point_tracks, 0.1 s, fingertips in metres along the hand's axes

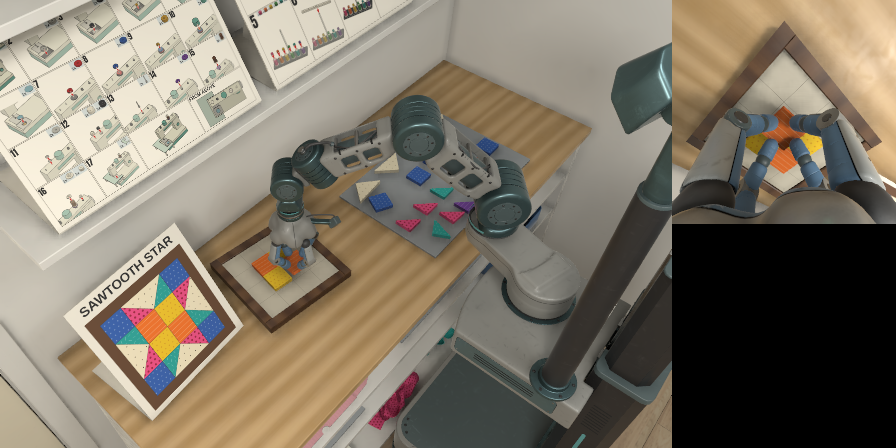R -98 79 1466, 1 65 76, -75 50 -43, 29, tips 0 -24 158, 24 0 158, 0 24 158, -25 0 157. Base. Camera 1229, -1 -65 -76
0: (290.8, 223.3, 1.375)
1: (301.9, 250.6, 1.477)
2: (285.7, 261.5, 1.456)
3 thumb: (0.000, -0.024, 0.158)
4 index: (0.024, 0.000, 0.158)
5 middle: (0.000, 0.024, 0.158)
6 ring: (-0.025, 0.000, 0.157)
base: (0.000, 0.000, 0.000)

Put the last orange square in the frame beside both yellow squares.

0: (291.4, 225.6, 1.381)
1: (300.0, 254.3, 1.480)
2: (288.8, 261.9, 1.465)
3 thumb: (0.000, -0.019, 0.156)
4 index: (0.018, 0.000, 0.155)
5 middle: (0.000, 0.019, 0.155)
6 ring: (-0.020, 0.000, 0.156)
